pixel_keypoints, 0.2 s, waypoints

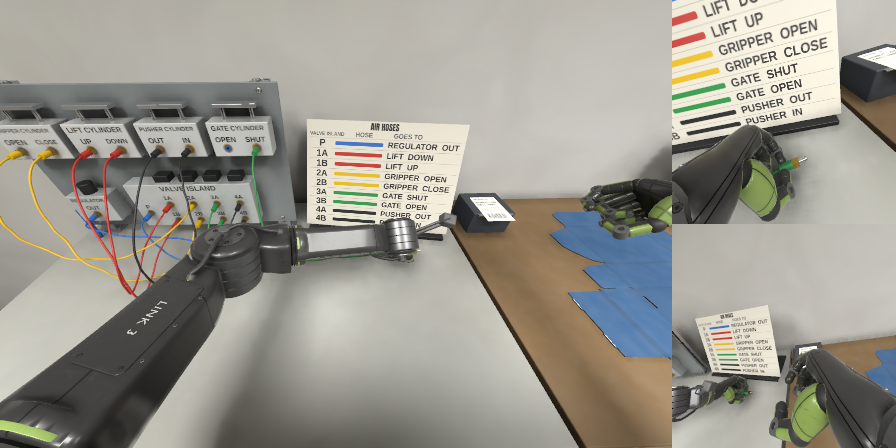R 428 -9 403, -77 39 51, 17 -65 75, 15, tips 17 25 106, 17 68 107, 6 43 74, -10 40 66, -21 39 59. L 193 83 648, 39 67 63, 13 64 -76, 0, tips 18 -37 106, 19 -58 107, 6 -45 62, -10 -43 56, -22 -42 51. Base. Camera 1342, 0 -76 -65

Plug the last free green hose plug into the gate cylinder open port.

R854441499757502494742480504t500501500i500500500m500500500r500500500l500500500 L558492435570543444566535446t501490495i501509495m500500500r500500500l500500500 B500500500
